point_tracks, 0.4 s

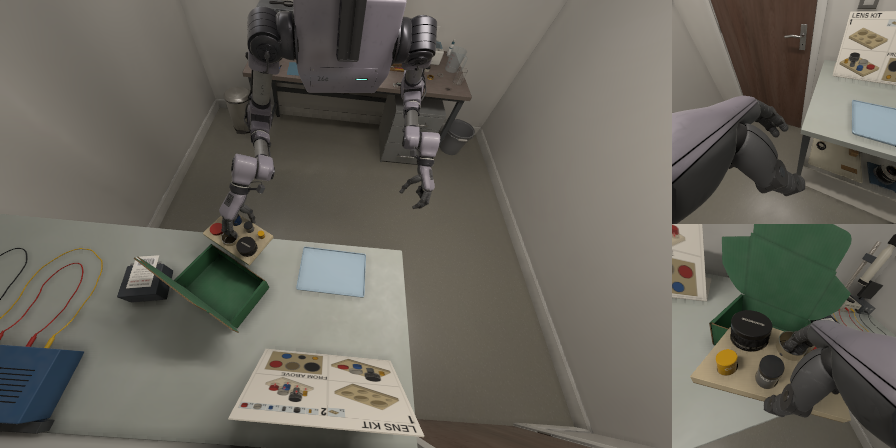R -334 13 893, 11 66 75, -65 62 -44, 63, tips 15 8 124, 24 86 125, 5 86 125, -12 42 56, -28 39 51. L 298 -104 1000, -53 63 57, -55 -76 33, 70, tips 15 -4 124, 24 -89 125, 5 -90 125, -11 -40 66, -27 -38 60. Base. Camera 938, 7 -51 -86
0: (228.3, 203.0, 0.803)
1: (252.0, 219.6, 0.911)
2: (233.3, 234.0, 0.874)
3: (0.015, 0.008, 0.124)
4: (0.024, 0.086, 0.125)
5: (0.005, 0.086, 0.125)
6: (-0.012, 0.042, 0.056)
7: (-0.028, 0.039, 0.051)
10: (430.5, 175.5, 0.932)
11: (401.2, 189.4, 1.015)
12: (415.7, 205.6, 0.985)
13: (0.015, -0.004, 0.124)
14: (0.024, -0.089, 0.125)
15: (0.005, -0.090, 0.125)
16: (-0.011, -0.040, 0.066)
17: (-0.027, -0.038, 0.060)
base: (0.000, 0.000, 0.000)

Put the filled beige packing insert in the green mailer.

0: (216.9, 226.6, 0.765)
1: (241.6, 242.2, 0.870)
2: (225.2, 255.5, 0.840)
3: (0.018, 0.044, 0.117)
4: (0.022, 0.067, 0.123)
5: (0.005, 0.068, 0.122)
6: (-0.011, 0.041, 0.057)
7: (-0.027, 0.039, 0.051)
10: (430.5, 175.6, 0.931)
11: (401.2, 189.5, 1.014)
12: (415.6, 205.6, 0.985)
13: (0.015, -0.005, 0.124)
16: (-0.012, -0.041, 0.066)
17: (-0.027, -0.038, 0.059)
